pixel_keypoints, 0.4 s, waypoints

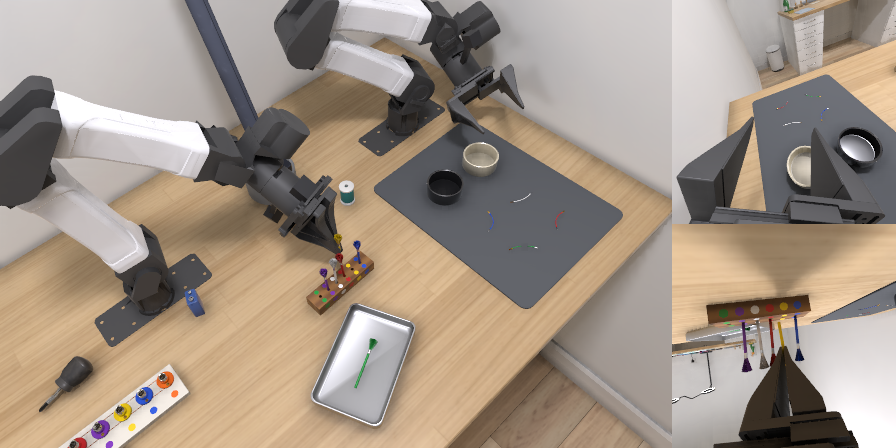R -1 39 834, 77 63 8, 53 -70 48, 3. L 286 -189 904, 49 84 -21, -83 53 19, 75. Camera 761, -8 -60 -80

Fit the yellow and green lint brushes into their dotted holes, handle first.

R450471499506546502511534500
